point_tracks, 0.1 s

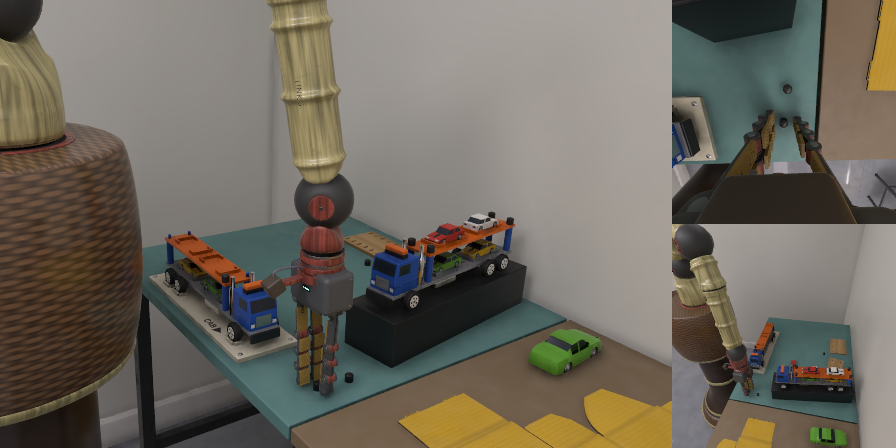R -27 228 1013, -4 94 33, 60 28 -75, 29. Base. Camera 573, 4 -94 -33
0: (319.8, 302.1, 0.973)
1: (308.1, 366.9, 1.031)
2: (327.1, 381.7, 0.994)
base: (0.000, 0.000, 0.000)

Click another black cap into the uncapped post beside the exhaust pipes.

0: (319.6, 302.1, 0.973)
1: (312.2, 370.2, 1.023)
2: (322.4, 378.1, 1.003)
